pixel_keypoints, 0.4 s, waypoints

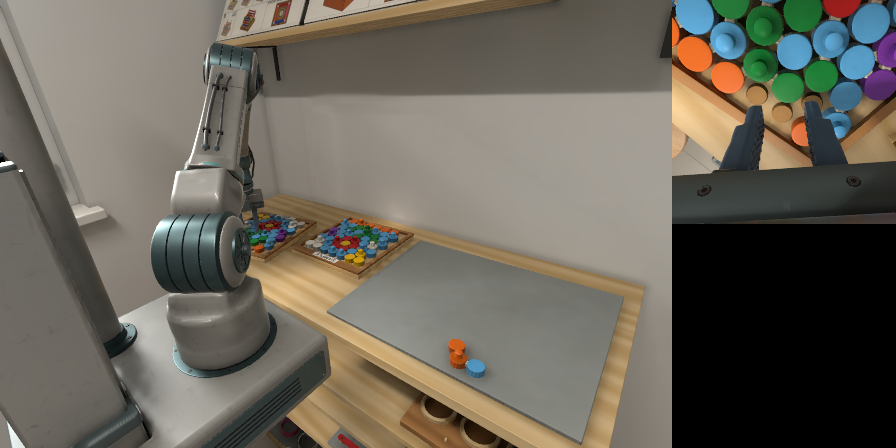R -269 17 1118, 8 91 41, 97 -16 18, 32. Base. Camera 524, -9 -91 -41

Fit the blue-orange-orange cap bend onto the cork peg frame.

R434467396431528401449524401 B500500500
